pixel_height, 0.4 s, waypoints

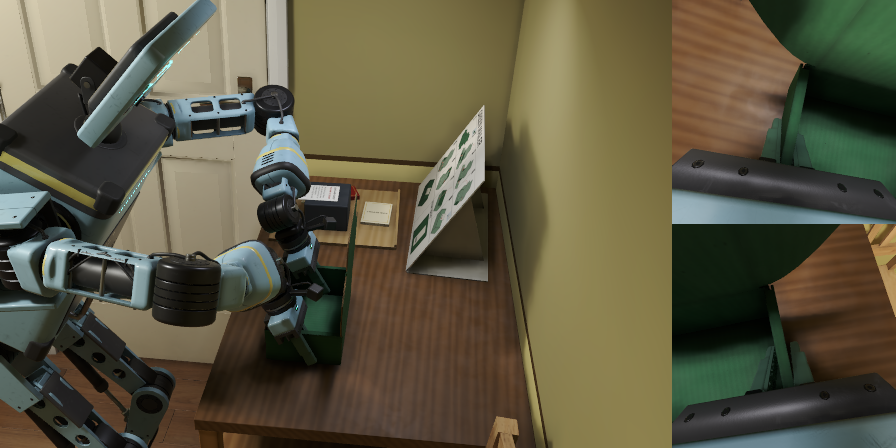R -30 1020 1140, 46 87 -15, -11 -12 -99, 19. L -6 1019 1365, 48 88 -5, -9 -1 -100, 9. Base. Camera 1041, 1 53 85, 100 -2 0

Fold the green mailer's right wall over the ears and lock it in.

R311353026499500497499 L324287014501498499497
